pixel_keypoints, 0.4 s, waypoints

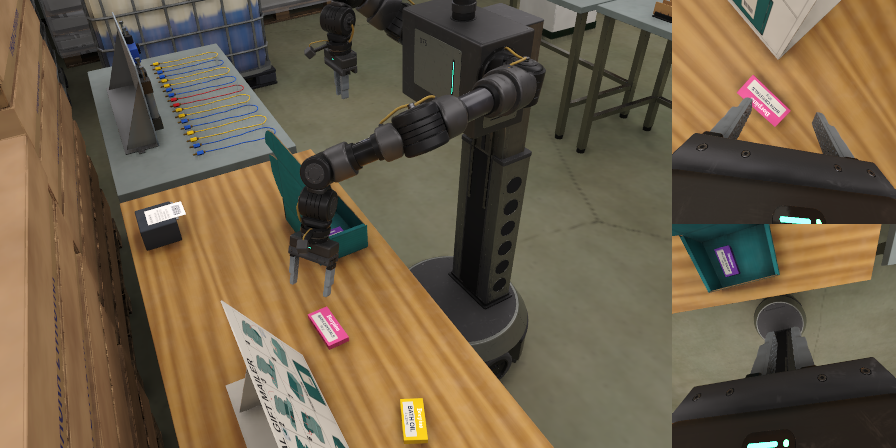R 18 -379 1677, 7 78 62, -46 -53 71, 21. L -62 145 1396, -10 93 36, -86 -27 44, 85. Base. Camera 1117, -7 -78 -62

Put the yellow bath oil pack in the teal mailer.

R503242500 L480539518458597516494616518 B500500500
